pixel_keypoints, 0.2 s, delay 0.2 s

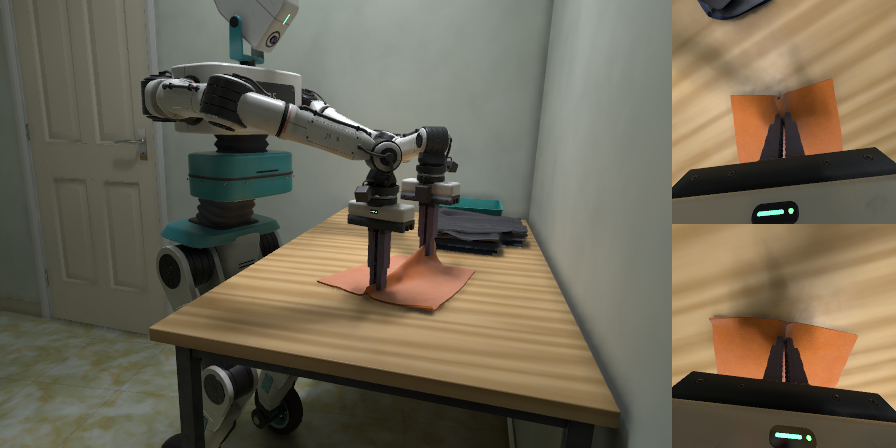R 86 120 916, -2 98 22, -79 -15 60, 5. L 216 62 1069, -1 97 22, 79 15 -59, 5. Base. Camera 1120, 2 -98 -22

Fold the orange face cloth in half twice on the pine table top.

R544477493548566491535561495 L592456499592530502586529498 B500500500
